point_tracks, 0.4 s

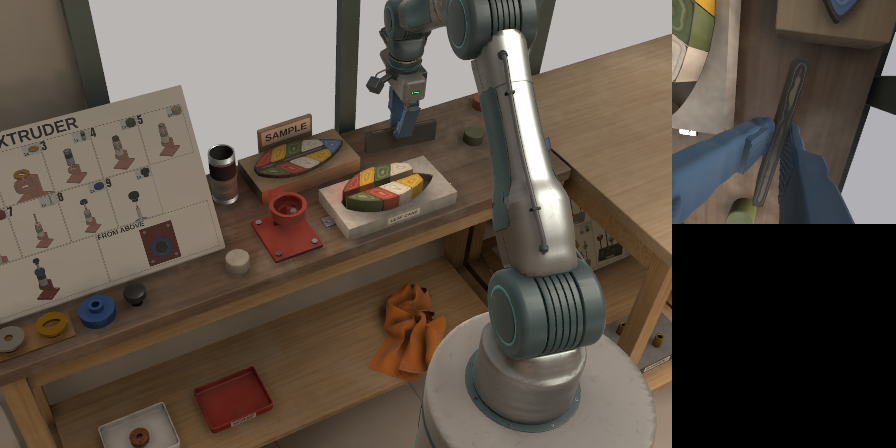R 128 -195 1646, -2 74 68, -34 -64 69, 12. Base. Camera 1049, 2 -72 -69
0: (401.9, 77.2, 1.565)
1: (400.5, 132.0, 1.635)
2: (394.5, 123.3, 1.657)
base: (0.000, 0.000, 0.000)

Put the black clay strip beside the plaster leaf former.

0: (401.8, 84.6, 1.581)
1: (399.4, 136.7, 1.655)
2: (395.8, 131.0, 1.669)
